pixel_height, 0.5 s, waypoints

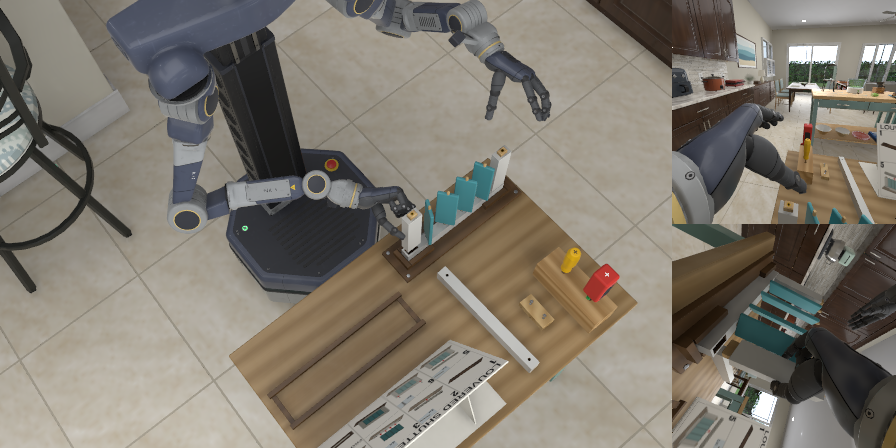R 41 1621 722, 59 27 -76, 79 -1 62, 21, tips 15 21 124, 15 71 125, 7 45 63, -10 43 56, -22 42 51. L 270 1416 886, 3 63 -78, -83 44 33, 96, tips 15 12 123, 21 -106 124, 4 -106 125, -13 -107 122, -28 -104 102. Base. Camera 1779, -7 91 41, 100 8 0

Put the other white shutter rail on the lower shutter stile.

R408230135500500500485t501521495i502482495m500499501r500500500l501499500 Lt500500500i500500500m500500500 B500500500
